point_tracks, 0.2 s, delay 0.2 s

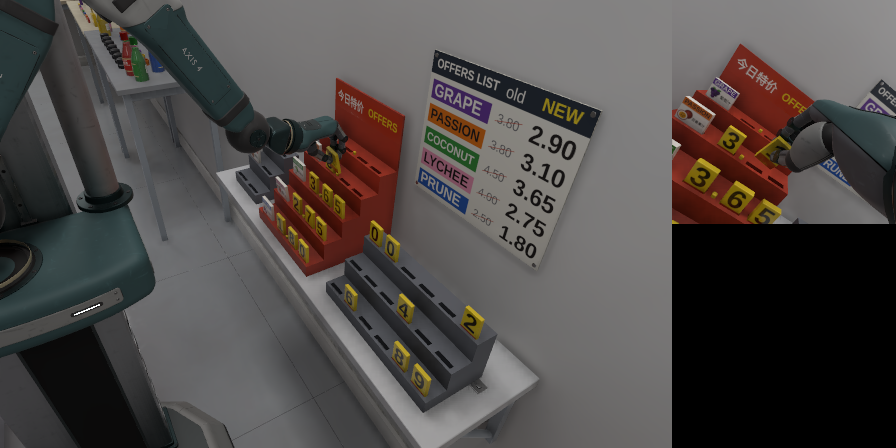R -7 -150 943, 34 46 82, 75 -66 7, 4, tips 15 35 124, 23 55 126, 6 54 126. Base. Camera 688, 2 -80 -60
0: (310.3, 117.2, 0.845)
1: (327.5, 157.5, 0.943)
2: (335.8, 150.2, 0.944)
3: (0.015, 0.035, 0.124)
4: (0.023, 0.055, 0.126)
5: (0.006, 0.054, 0.126)
base: (0.000, 0.000, 0.000)

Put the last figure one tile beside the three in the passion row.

0: (319.9, 128.7, 0.876)
1: (338.6, 164.7, 0.974)
2: (345.0, 158.5, 0.974)
3: (0.015, 0.045, 0.121)
4: (0.023, 0.052, 0.124)
5: (0.006, 0.050, 0.124)
